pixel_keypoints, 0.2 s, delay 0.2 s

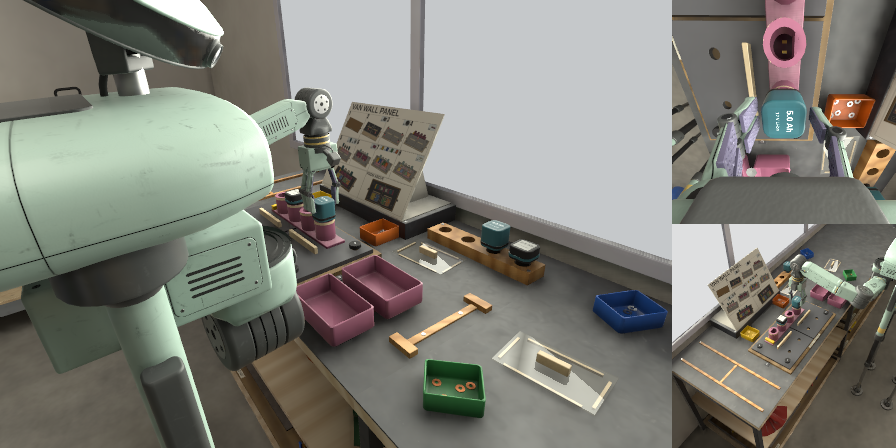R -35 -59 1036, 7 91 41, 83 -28 47, 66. Base. Camera 514, -7 -91 -42

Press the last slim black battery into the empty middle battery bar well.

R500360450488439449519425455 B500500500
